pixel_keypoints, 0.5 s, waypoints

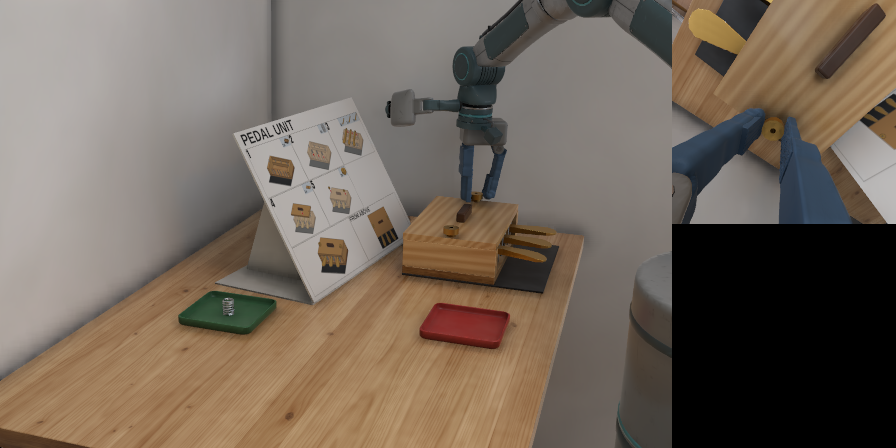R 260 -57 1768, -2 95 30, -100 0 -8, 25. Base. Camera 561, 2 -95 -30

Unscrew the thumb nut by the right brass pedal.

R639365496641454502628459489 B500500500
